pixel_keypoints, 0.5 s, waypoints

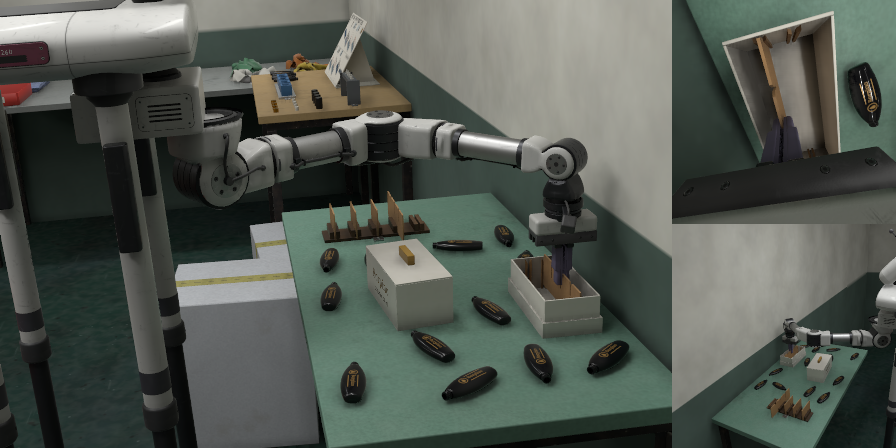R 413 97 1606, 6 94 33, -99 9 -7, 2. Base. Camera 708, -6 -94 -33

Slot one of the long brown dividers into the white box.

R724492502731583502714585501 B500500500
